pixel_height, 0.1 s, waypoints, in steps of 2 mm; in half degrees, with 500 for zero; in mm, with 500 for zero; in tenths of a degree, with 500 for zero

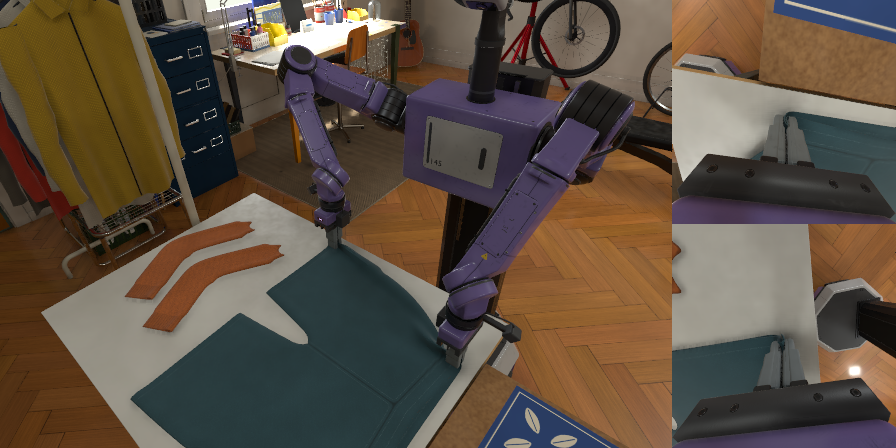R -41 741 895, 0 100 0, 67 0 75, 6. L 207 747 517, 0 100 0, -67 0 -75, 6. Base. Camera 1567, -3 60 80, 100 5 0

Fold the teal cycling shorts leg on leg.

R333234425499500499499 L455353416500499501501 B500500500
